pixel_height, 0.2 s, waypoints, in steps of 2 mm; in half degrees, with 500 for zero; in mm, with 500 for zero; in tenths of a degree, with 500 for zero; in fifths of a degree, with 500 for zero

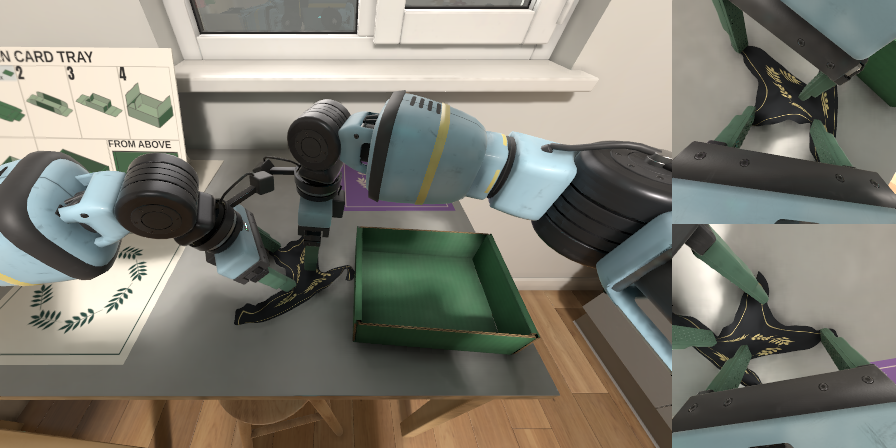R -44 360 310, -12 99 0, -1 0 100, 98. L -97 358 256, 44 88 20, 41 0 -91, 78. Base. Head 0 46. Camera 1154, 0 71 70, 100 0 0

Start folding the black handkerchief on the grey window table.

R312243392499500500501 L279265393498501502499 B500500500
